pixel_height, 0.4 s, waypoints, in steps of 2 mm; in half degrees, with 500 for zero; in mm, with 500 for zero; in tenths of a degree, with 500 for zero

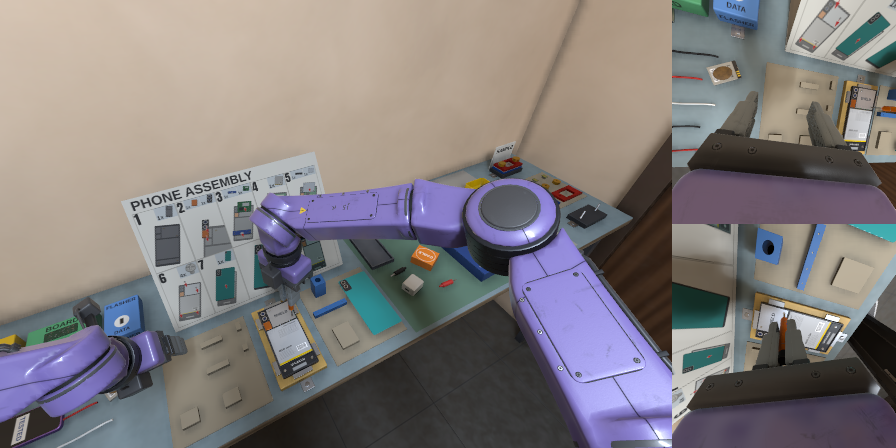R -96 556 402, 0 100 0, 81 0 -59, 11. L -309 541 261, -8 87 48, 89 -15 43, 70. Base. Camera 1451, 0 66 75, 100 0 0

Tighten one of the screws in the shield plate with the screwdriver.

R290296446500615500489 L156356455500500500500 B500500500
